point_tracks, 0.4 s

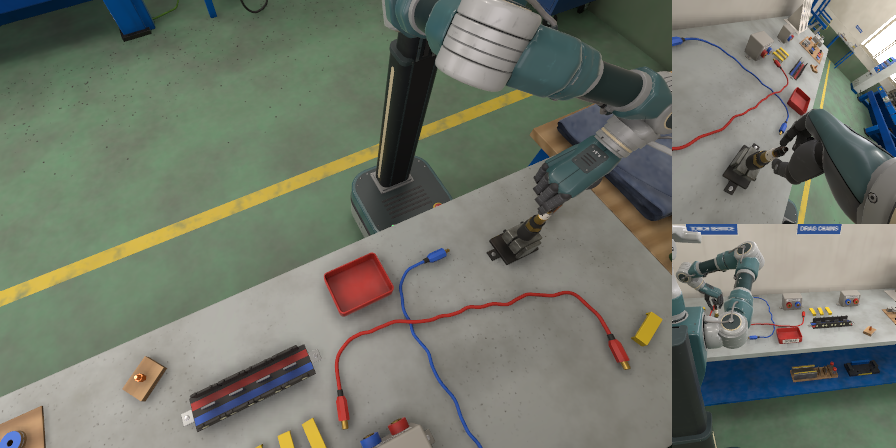R 411 -35 679, 2 46 89, -88 43 -20, 13, tips 15 27 124, 15 66 125, 6 44 73, -10 40 66, -22 39 59. Base. Camera 1608, -3 -46 -89
0: (588.9, 166.9, 0.572)
1: (556.8, 201.0, 0.682)
2: (543.9, 208.2, 0.675)
3: (0.015, 0.027, 0.124)
4: (0.015, 0.066, 0.125)
5: (0.006, 0.044, 0.073)
6: (-0.010, 0.040, 0.066)
7: (-0.022, 0.039, 0.059)
base: (0.000, 0.000, 0.000)

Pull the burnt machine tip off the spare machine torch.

0: (589.9, 167.0, 0.571)
1: (560.0, 207.3, 0.675)
2: (542.4, 201.6, 0.681)
4: (0.015, 0.065, 0.125)
5: (0.006, 0.044, 0.074)
7: (-0.022, 0.040, 0.059)
